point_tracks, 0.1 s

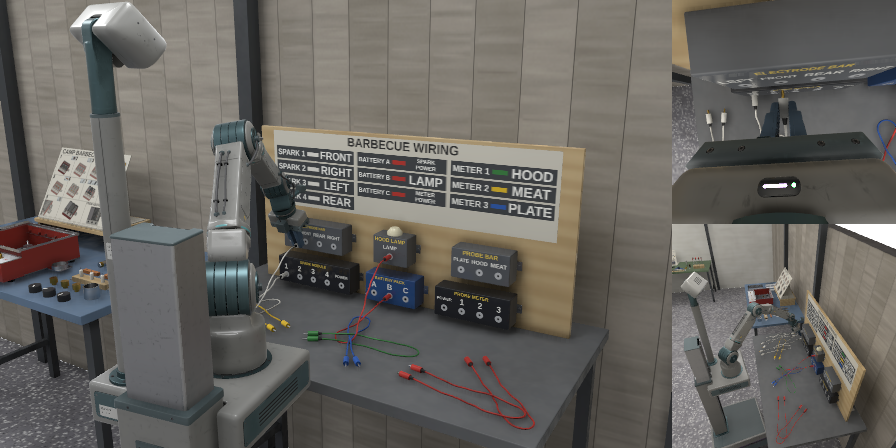R -116 56 2069, 25 75 62, 84 15 -52, 12. Camera 773, -2 -96 -27
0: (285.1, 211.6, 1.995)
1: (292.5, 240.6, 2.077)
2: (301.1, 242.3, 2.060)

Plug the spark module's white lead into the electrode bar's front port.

0: (286.6, 211.0, 2.002)
1: (295.5, 240.3, 2.081)
2: (301.0, 241.4, 2.071)
